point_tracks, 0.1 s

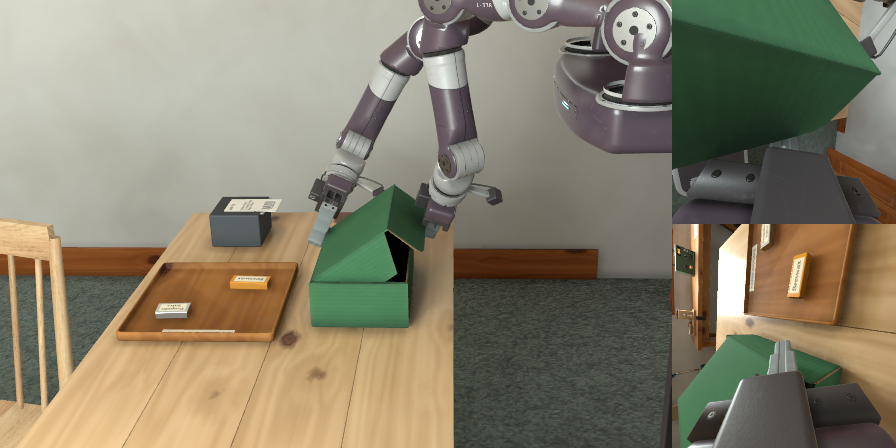R -38 29 1726, -34 85 -39, -19 34 92, 0. L 178 12 1693, -16 55 82, 23 -78 58, 0. Base. Camera 1520, -5 -93 -36
0: (336.4, 185.9, 1.773)
1: (316.1, 236.0, 1.717)
2: (314.4, 239.3, 1.735)
10: (444.5, 192.5, 1.595)
11: (429.0, 224.9, 1.698)
12: (427.2, 233.2, 1.687)
base: (0.000, 0.000, 0.000)

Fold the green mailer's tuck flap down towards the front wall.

0: (337.4, 186.6, 1.773)
1: (317.2, 236.7, 1.718)
2: (315.5, 240.0, 1.736)
10: (430.9, 187.1, 1.595)
11: (416.4, 219.8, 1.699)
12: (414.4, 228.2, 1.687)
